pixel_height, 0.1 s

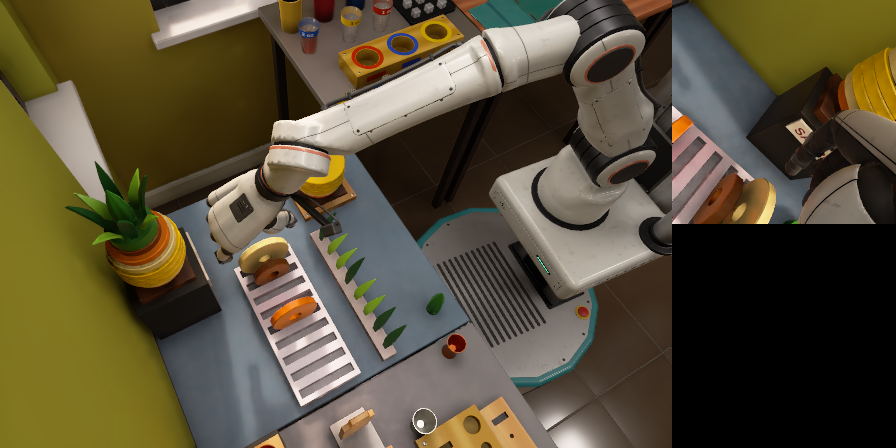R -119 844 424, 6 95 29, -86 20 -47, 78, tips 21 -1 177, 21 133 178, 9 62 105, -14 58 94, -30 56 85. Base. Camera 982, 3 88 48, 100 -4 0

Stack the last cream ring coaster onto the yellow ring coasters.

R258246111507498504500t500500500i500500500m500500500l500500500
